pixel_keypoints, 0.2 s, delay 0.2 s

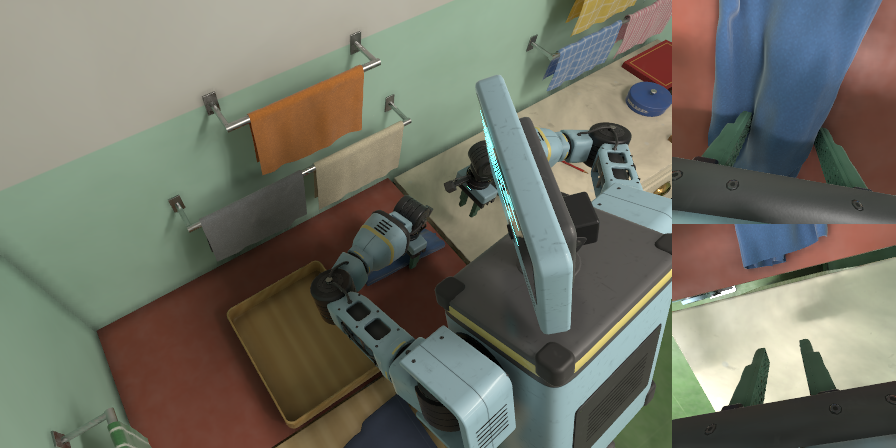R 379 -47 1370, 2 56 83, -53 -69 48, 35. L 197 89 1382, 4 57 82, 54 68 -49, 69. Base. Camera 1220, -3 -55 -83

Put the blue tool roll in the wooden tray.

L570510500575559502558529498 B500500500
